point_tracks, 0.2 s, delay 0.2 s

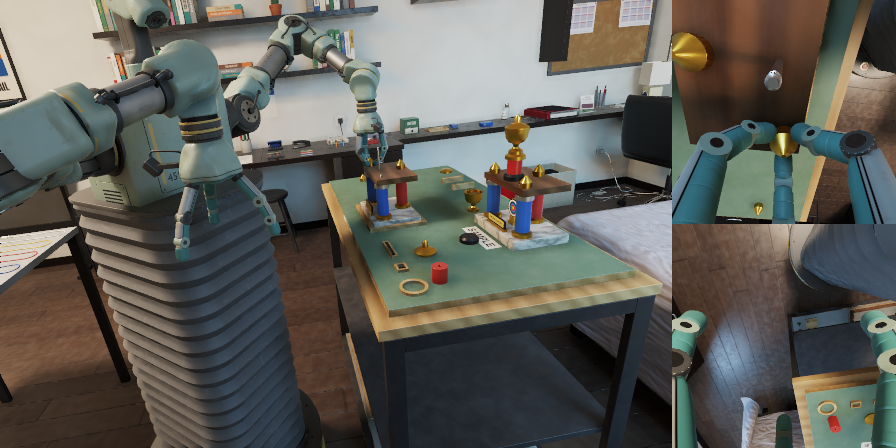R -181 12 643, 10 92 37, 54 -36 76, 142, tips 0 -82 147, 71 41 147, -71 41 147. L 107 -194 1227, 10 92 37, -71 33 -62, 19, tips 0 16 145, 14 -9 146, -18 -11 146. Base. Camera 463, -10 -92 -37
0: (207.4, 157.7, 0.598)
1: (182.0, 251.4, 0.581)
2: (257.7, 213.3, 0.705)
3: (0.000, -0.082, 0.147)
4: (0.071, 0.041, 0.147)
5: (-0.071, 0.041, 0.147)
10: (366.8, 120.9, 1.183)
11: (365.3, 161.8, 1.215)
12: (373.7, 158.9, 1.240)
13: (0.000, 0.016, 0.145)
14: (0.014, -0.009, 0.146)
15: (-0.018, -0.011, 0.146)
base: (0.000, 0.000, 0.000)

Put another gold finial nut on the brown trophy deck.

0: (207.3, 157.6, 0.598)
1: (182.0, 251.4, 0.581)
2: (257.6, 213.3, 0.705)
10: (366.0, 121.2, 1.183)
11: (365.0, 161.1, 1.227)
12: (372.8, 160.1, 1.228)
13: (-0.001, 0.008, 0.142)
14: (-0.001, -0.003, 0.140)
15: (-0.002, -0.003, 0.138)
